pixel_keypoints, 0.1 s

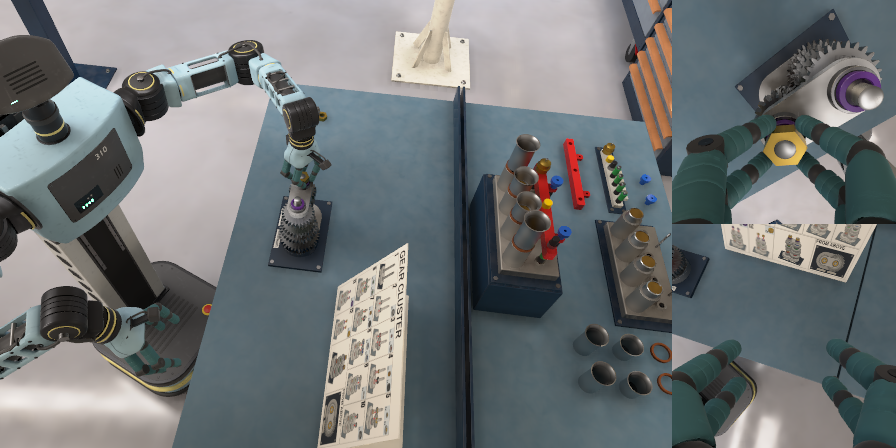R -323 228 975, 47 39 79, 20 83 -53, 70, tips 19 -43 130, 19 43 131, -19 43 131, -19 -42 131. L -86 -123 1328, -3 55 83, -68 59 -42, 15, tips 19 17 131, 19 -14 131, -19 -18 131, -19 18 131. Base. Camera 2113, 3 -55 -83

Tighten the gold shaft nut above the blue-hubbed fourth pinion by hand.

R281655500331642501332712498t500499500i500501500m500500500r500499500 L465382499462429504470428495t500487496i500517492m500518493r500479492 B500500500
